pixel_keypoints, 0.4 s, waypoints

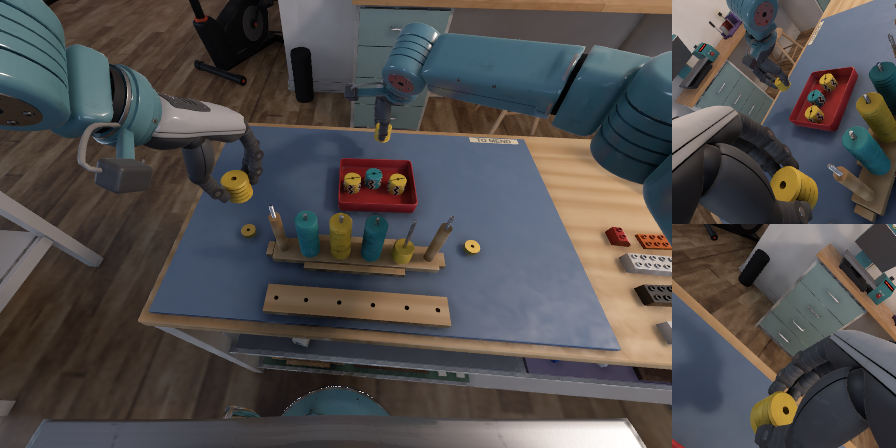R 102 -211 609, 1 55 84, 8 -83 55, 27, tips 15 26 124, 24 67 125, 6 69 125. L -134 -54 366, -1 56 83, -57 68 -46, 28, tips 14 -26 124, 23 -68 125, 6 -69 125. Base. Head 0 56. Camera 473, 0 -56 -83

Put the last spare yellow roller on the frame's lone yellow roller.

R573283275560388318558370311t501519495i499490497m500489496 L364313496390450507408427488t503482495i499511497m500508497 E500500
